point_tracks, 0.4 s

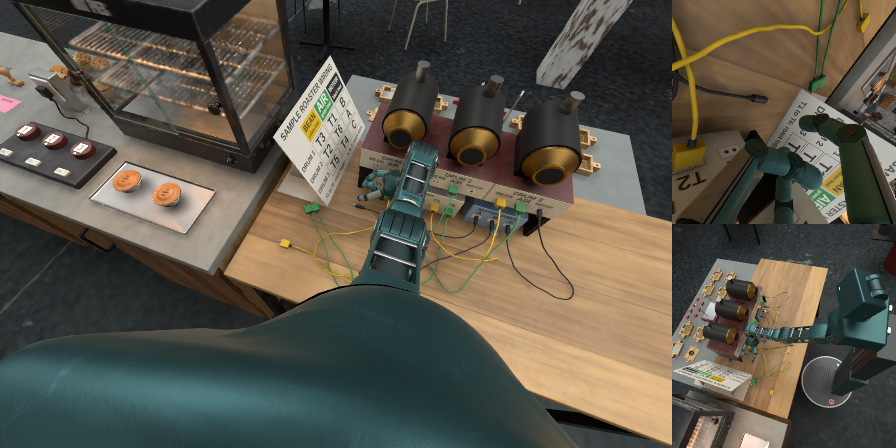R 97 -96 879, -67 11 74, -64 -59 -49, 42, tips 0 29 106, 25 15 153, -25 15 153. Base. Head 19 60. Camera 806, 0 -50 -87
0: (397.5, 184.6, 0.790)
1: (371.6, 198.9, 0.894)
2: (360.0, 186.3, 0.863)
3: (0.000, 0.029, 0.106)
4: (0.025, 0.015, 0.153)
5: (-0.025, 0.015, 0.153)
base: (0.000, 0.000, 0.000)
head: (0.334, 1.052)

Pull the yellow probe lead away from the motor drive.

0: (394.4, 194.5, 0.833)
1: (369.9, 207.1, 0.936)
2: (358.8, 195.3, 0.906)
4: (0.026, 0.015, 0.153)
5: (-0.025, 0.014, 0.153)
